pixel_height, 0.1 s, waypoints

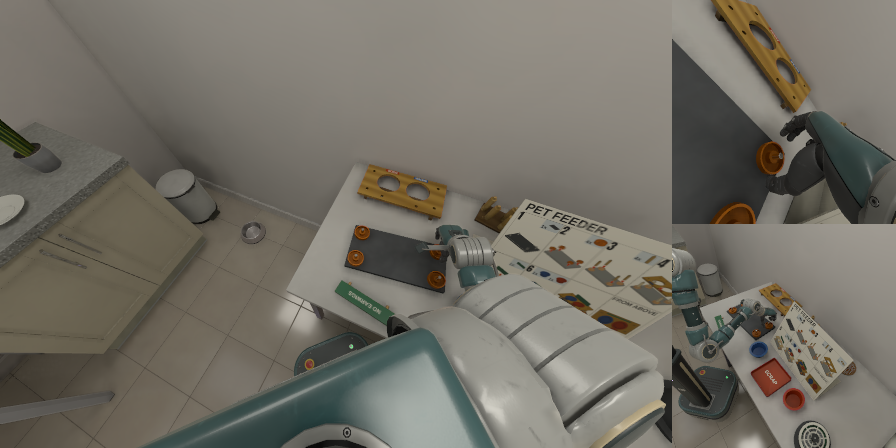R 340 672 303, 17 98 -2, 16 0 99, 65, tips 15 6 124, 23 87 126, 6 87 126, -10 40 65, -22 39 60. Base. Camera 726, 0 86 50, 100 0 0

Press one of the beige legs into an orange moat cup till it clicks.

R440246054500501499501t500499500i501500500m500500500r500500500l501500499 B500500500
